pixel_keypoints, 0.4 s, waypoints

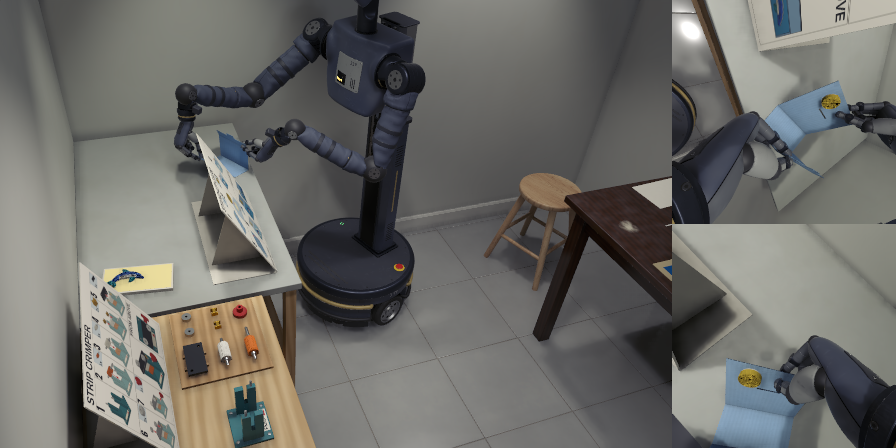R -485 -238 2162, 46 65 61, -71 68 -18, 0, tips 15 39 124, 17 51 125, 6 45 63, -10 43 56, -22 42 51. L -331 -279 2207, -83 -29 48, 19 -95 -24, 0, tips 12 -38 124, 17 -49 125, 6 -45 63, -10 -43 56, -22 -42 51. Base. Camera 1257, 5 -79 -62

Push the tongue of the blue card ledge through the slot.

R342361500366395500360403500t501508497i500491496m500500500r500500500l501499501 L434397501408381501408389501t507482493i503514494m500500500r500501500l500500500 B500500500
